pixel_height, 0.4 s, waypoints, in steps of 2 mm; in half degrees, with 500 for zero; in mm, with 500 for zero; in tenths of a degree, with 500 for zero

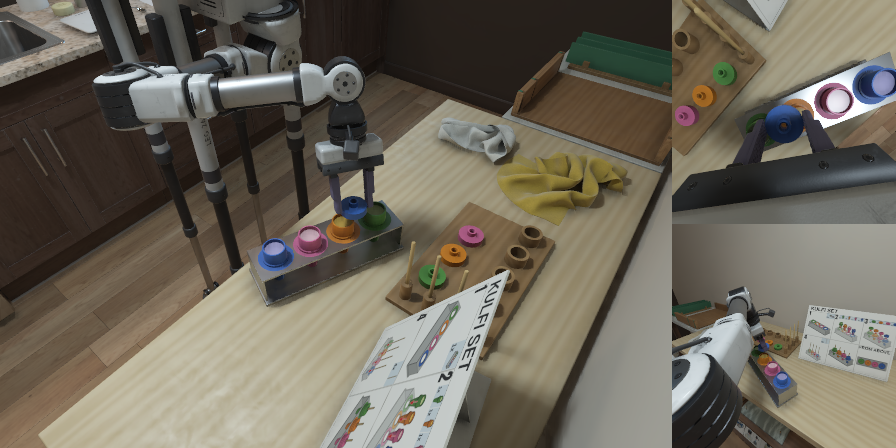R 24 549 594, 8 95 -29, -96 -1 -29, 50. Base. Camera 1553, -1 71 70, 100 2 0

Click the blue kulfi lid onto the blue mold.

R277219504501512500490 B500500500
